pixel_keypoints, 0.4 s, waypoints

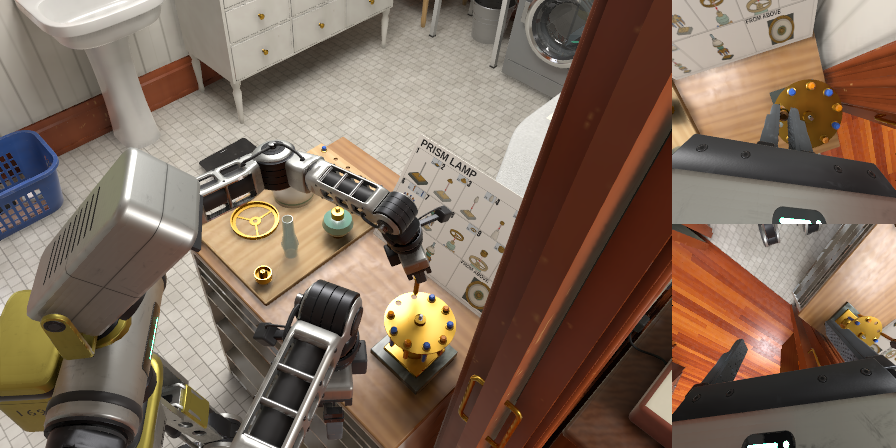R -5 238 792, 0 66 75, -5 -75 66, 110. L 170 101 1135, 31 58 76, 22 73 -65, 13. Base. Camera 1151, 0 -66 -75

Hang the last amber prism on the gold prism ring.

R495685500 L567543529581595530577582524 B500500500
